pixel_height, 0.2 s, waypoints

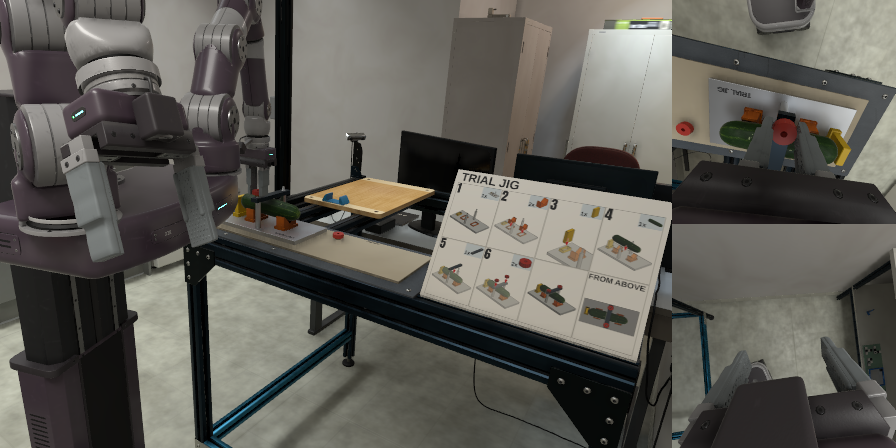R -149 150 407, 30 88 -36, -50 -17 -85, 94. L -204 345 1341, 1 100 0, -84 1 54, 30. Base. Camera 477, 1 31 95, 100 -4 0

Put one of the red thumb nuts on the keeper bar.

R158236326 L257190130501551500470 B500500500
